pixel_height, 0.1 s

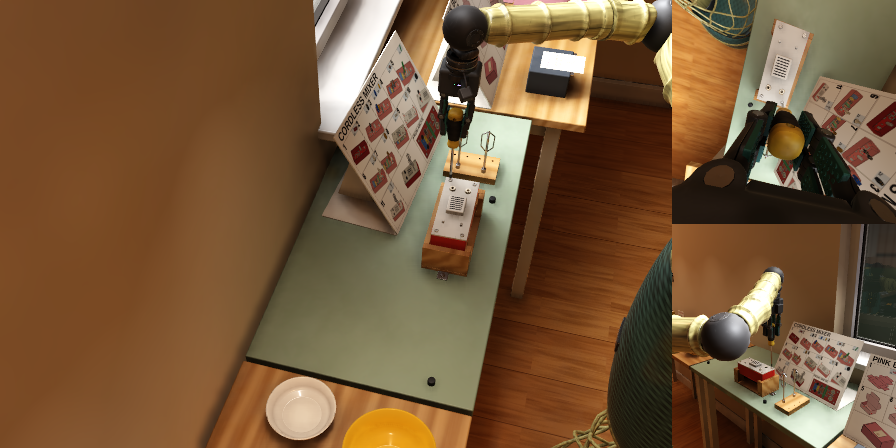R 215 1113 1291, -1 100 -6, -97 0 26, 31. Base. Camera 1393, -3 74 67, 100 4 0

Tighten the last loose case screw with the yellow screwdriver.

R454122279500448501491 B500500500
